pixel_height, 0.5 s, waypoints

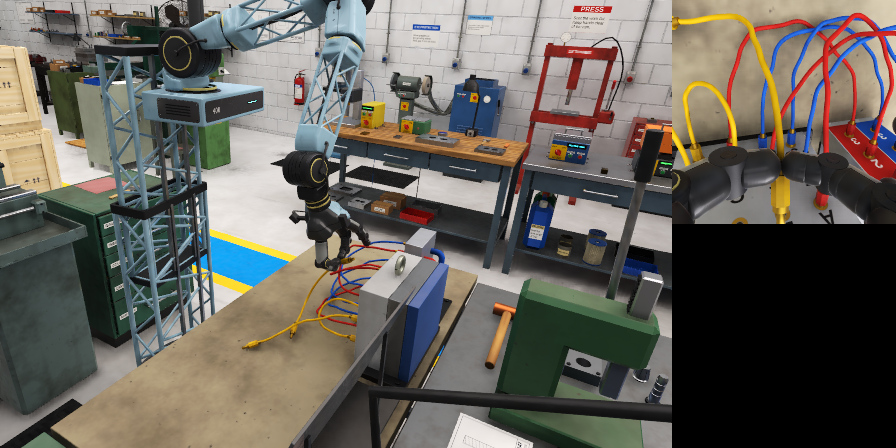R 38 550 1023, 33 93 16, 47 -31 83, 0, tips 0 -15 158, 30 95 177, 0 8 161, -30 94 176. Base. Camera 746, 2 40 92, 100 -5 0

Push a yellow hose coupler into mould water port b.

R354274166502501499500t500509494m500485490r500500500 B500500500
